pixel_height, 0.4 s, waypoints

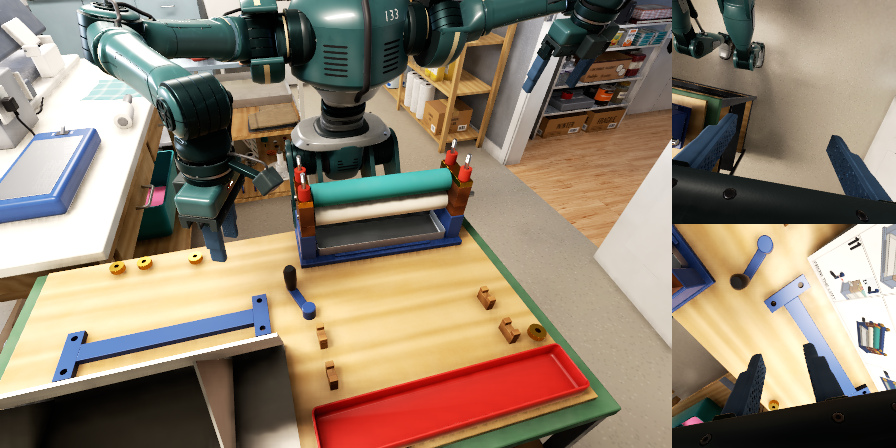R -168 369 385, -6 100 1, -11 1 -99, 41. L 440 270 748, -6 97 25, 97 0 25, 94. Base. Camera 548, 0 66 75, 100 1 0

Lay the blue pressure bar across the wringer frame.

R146293129499459493500 L550082277500500500500 B500500500
